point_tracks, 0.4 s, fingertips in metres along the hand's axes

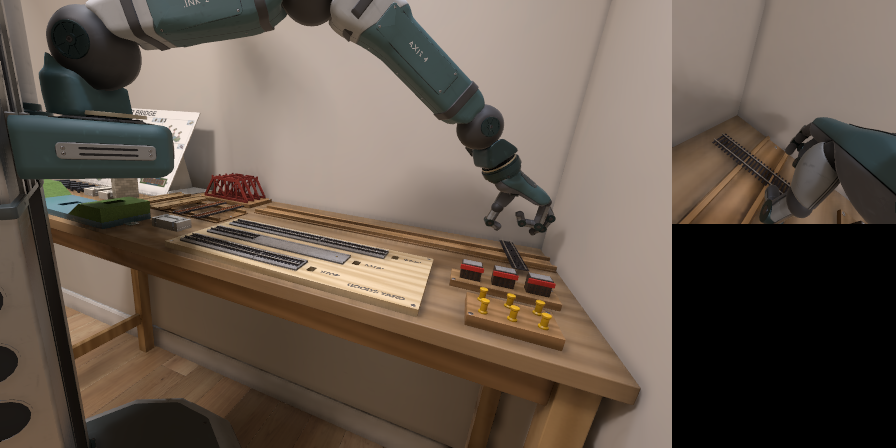R 367 16 631, 0 86 51, 96 14 -24, 33, tips 16 13 112, 16 80 113, 6 44 74. Base. Camera 226, 8 -96 -27
0: (532.2, 175.9, 0.570)
1: (499.3, 228.8, 0.637)
2: (527.8, 232.5, 0.624)
3 thumb: (0.016, 0.013, 0.112)
4 index: (0.016, 0.080, 0.113)
5 middle: (0.006, 0.044, 0.074)
base: (0.000, 0.000, 0.000)

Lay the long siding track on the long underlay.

0: (540.1, 177.8, 0.561)
1: (509.0, 229.1, 0.635)
2: (533.3, 233.0, 0.621)
3 thumb: (0.016, 0.020, 0.106)
4 index: (0.016, 0.074, 0.107)
